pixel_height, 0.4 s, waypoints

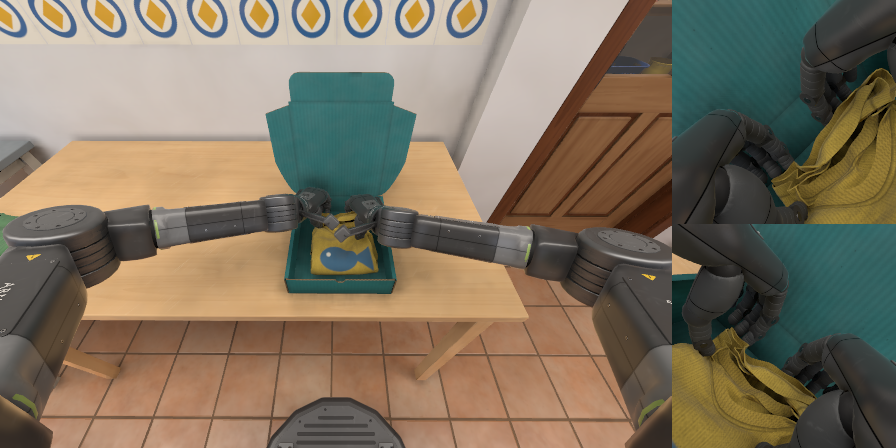R 48 528 469, -13 95 27, -27 -30 92, 58, tips 15 10 124, 21 83 125, 4 84 125, -12 84 121, -27 86 109. L -38 532 496, 14 96 24, -32 27 -91, 30, tips 15 -24 124, 21 -69 125, 4 -69 125, -13 -70 122, -28 -72 109. Base. Head 0 46. Camera 572, 0 75 66, 100 0 0

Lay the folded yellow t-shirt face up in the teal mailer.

R353220047503499500501t500500500i500501500m500500500r500499500l499499500 L321215043503499500500t500500500i500500500m500500500r500501500l500500500 B500500500
